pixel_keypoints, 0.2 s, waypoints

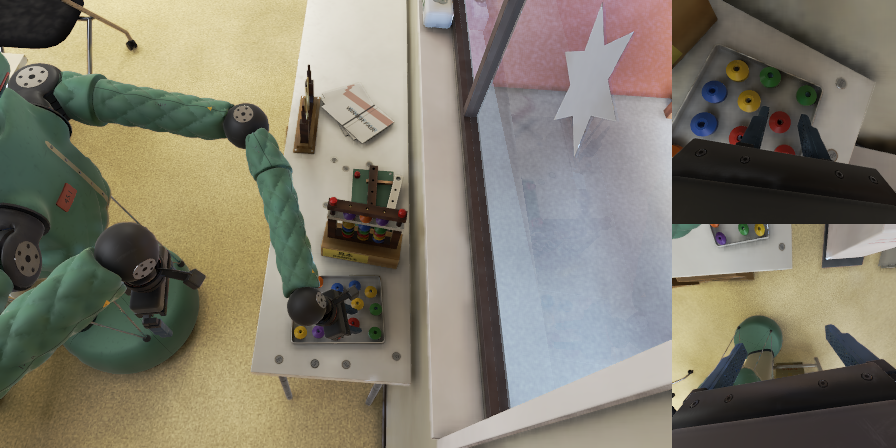R -314 144 871, -3 49 87, 10 87 -49, 110. L 47 251 1211, 54 32 78, 18 86 -48, 41. Base. Camera 1221, 3 -49 -87

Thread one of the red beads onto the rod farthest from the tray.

R311574500335566500329663500 L492630501 B499500500
